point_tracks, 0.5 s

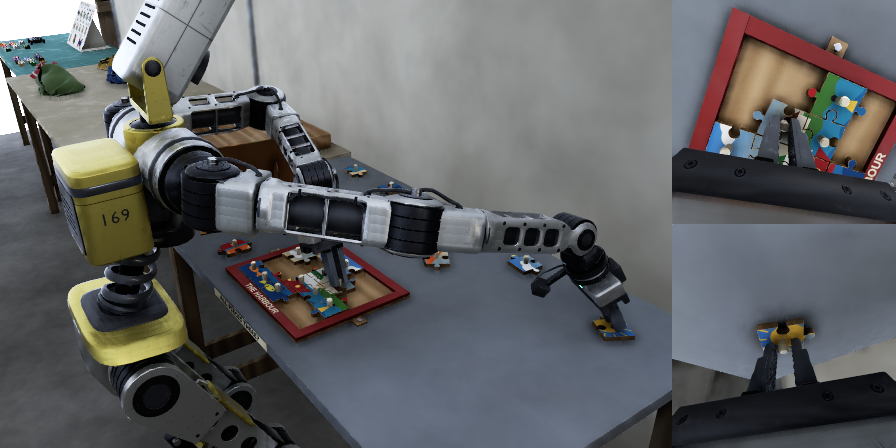R 486 167 1110, 53 72 45, -17 -43 89, 20. L 4 108 1267, 22 94 25, -75 32 -58, 12. Base. Camera 1486, -4 -90 -44
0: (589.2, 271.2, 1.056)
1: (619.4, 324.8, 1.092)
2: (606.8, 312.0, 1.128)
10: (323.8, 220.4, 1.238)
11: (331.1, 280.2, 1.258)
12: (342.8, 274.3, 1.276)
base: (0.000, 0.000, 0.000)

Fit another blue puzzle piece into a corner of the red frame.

0: (572.9, 244.9, 1.041)
1: (596.6, 292.3, 1.100)
2: (588.1, 286.8, 1.117)
10: (312.3, 196.4, 1.228)
11: (312.9, 258.2, 1.251)
12: (331.4, 248.0, 1.286)
